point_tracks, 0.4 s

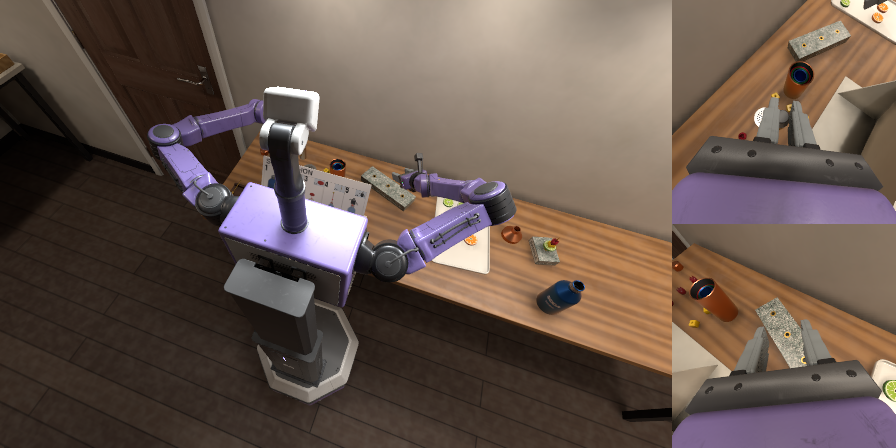R 259 -199 1338, -29 -32 90, 93 -32 19, 46. L -134 -340 1340, 66 29 69, 16 84 -51, 18. Base. Camera 1204, 3 -53 -85
0: (415.3, 179.4, 1.231)
1: (392.5, 175.6, 1.332)
2: (407.3, 170.7, 1.345)
10: (278.1, 123.0, 1.257)
11: (302.1, 141.3, 1.331)
12: (301.0, 134.6, 1.350)
base: (0.000, 0.000, 0.000)

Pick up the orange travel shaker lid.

0: (443.0, 191.7, 1.208)
1: (422.2, 183.5, 1.317)
2: (441.9, 182.0, 1.320)
10: (298.1, 130.1, 1.249)
11: (320.3, 151.0, 1.314)
12: (321.0, 145.5, 1.329)
